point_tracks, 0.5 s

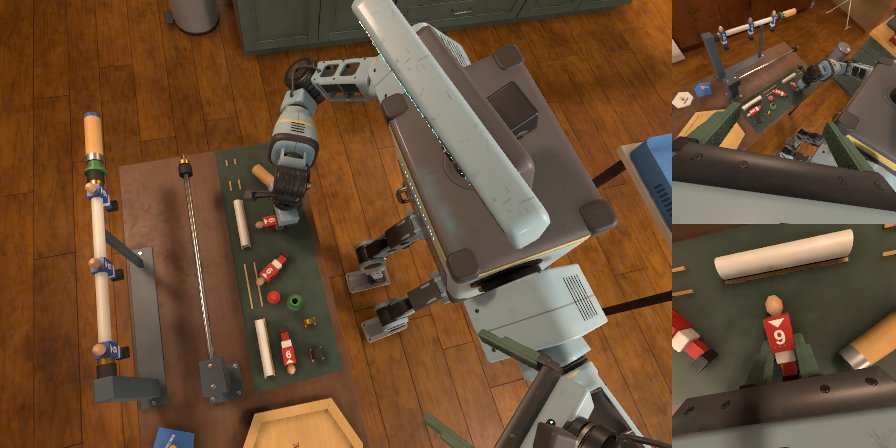R -156 -11 1131, -26 40 88, -30 -90 32, 27. L 152 187 501, -61 -25 75, 62 -74 26, 110. Base. Camera 1075, 9 -36 -93
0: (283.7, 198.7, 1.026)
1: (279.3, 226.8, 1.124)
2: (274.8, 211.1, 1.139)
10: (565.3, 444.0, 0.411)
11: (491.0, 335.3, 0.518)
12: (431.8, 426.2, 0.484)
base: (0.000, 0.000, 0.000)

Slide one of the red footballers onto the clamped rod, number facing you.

0: (281.3, 188.8, 0.997)
1: (275.0, 214.2, 1.099)
2: (272.9, 207.0, 1.106)
